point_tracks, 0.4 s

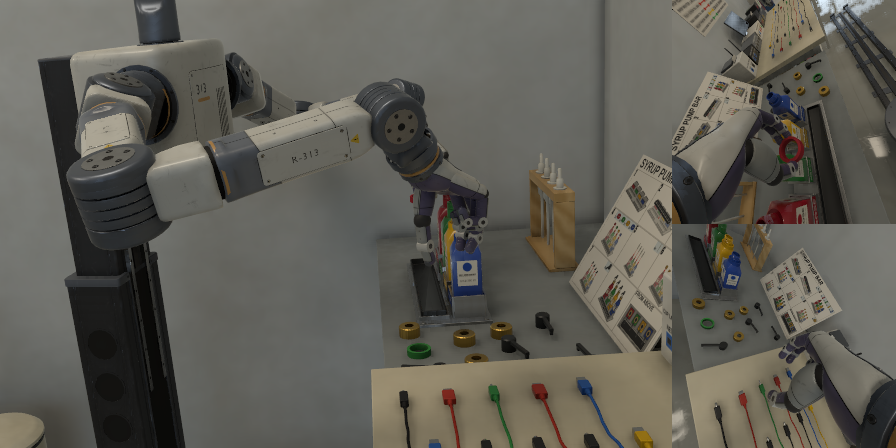R 151 33 1046, 9 96 26, 77 -23 59, 53, tips 15 13 124, 24 81 126, 7 81 125, -10 40 66, -21 39 59. L 181 -62 1633, 9 96 26, -31 -22 92, 33, tips 15 -21 124, 24 -71 125, 7 -68 125, -10 -42 56, -22 -41 51. Base. Camera 587, -9 -96 -26
0: (442.5, 160.3, 1.015)
1: (428.0, 254.9, 1.025)
2: (465.4, 241.1, 1.068)
3: (0.015, 0.013, 0.124)
4: (0.024, 0.081, 0.126)
5: (0.007, 0.081, 0.125)
6: (-0.010, 0.040, 0.066)
7: (-0.021, 0.039, 0.059)
10: (417.8, 136.6, 1.602)
11: (416.2, 190.9, 1.658)
12: (426.7, 195.7, 1.608)
13: (0.015, -0.021, 0.124)
14: (0.024, -0.071, 0.125)
15: (0.007, -0.068, 0.125)
16: (-0.010, -0.042, 0.056)
17: (-0.022, -0.041, 0.051)
base: (0.000, 0.000, 0.000)

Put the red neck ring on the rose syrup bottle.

3: (0.016, 0.013, 0.124)
4: (0.024, 0.081, 0.125)
6: (-0.010, 0.040, 0.065)
7: (-0.021, 0.039, 0.060)
10: (439.3, 123.5, 1.680)
11: (437.4, 176.6, 1.727)
12: (447.3, 179.1, 1.694)
13: (0.016, -0.035, 0.121)
14: (0.023, -0.062, 0.123)
15: (0.007, -0.064, 0.124)
16: (-0.011, -0.043, 0.055)
